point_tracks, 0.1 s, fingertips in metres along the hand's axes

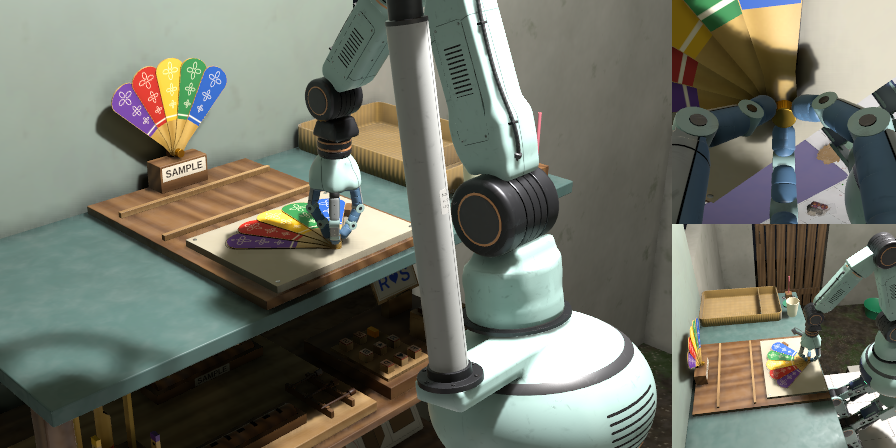R -1 15 1733, 1 92 40, 86 20 -48, 14, tips 0 -15 147, 14 7 146, -13 7 147. Base. Camera 773, -1 -92 -40
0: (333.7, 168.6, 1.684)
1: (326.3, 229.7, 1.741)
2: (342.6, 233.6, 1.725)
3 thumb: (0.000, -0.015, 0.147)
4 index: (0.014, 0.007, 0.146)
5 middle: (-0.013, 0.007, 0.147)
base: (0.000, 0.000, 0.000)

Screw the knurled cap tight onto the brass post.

0: (333.7, 168.6, 1.684)
1: (324.2, 230.2, 1.739)
2: (344.8, 232.9, 1.727)
3 thumb: (0.000, -0.018, 0.147)
4 index: (0.017, 0.009, 0.146)
5 middle: (-0.016, 0.009, 0.147)
